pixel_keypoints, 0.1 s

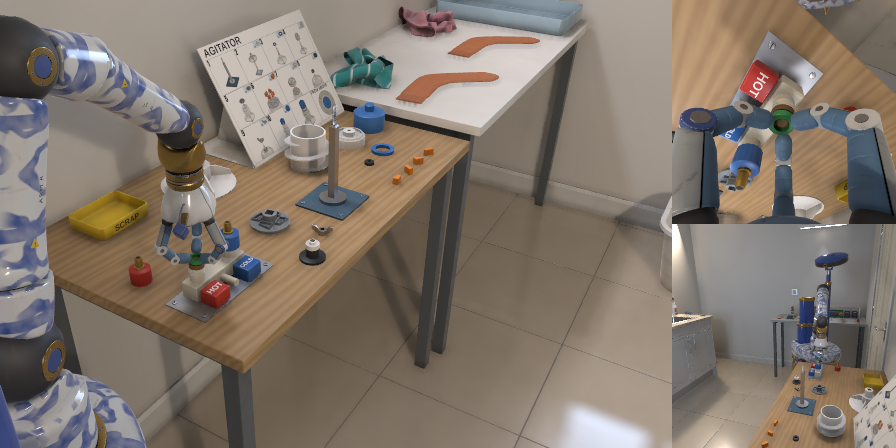R -242 60 1169, -1 84 54, -89 -25 37, 21, tips 0 -21 132, 14 8 132, -16 9 133. Base. Camera 751, 2 -85 -53

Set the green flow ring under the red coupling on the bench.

R351450497364544499353537495t500502499i495497497m505498497 B500500500
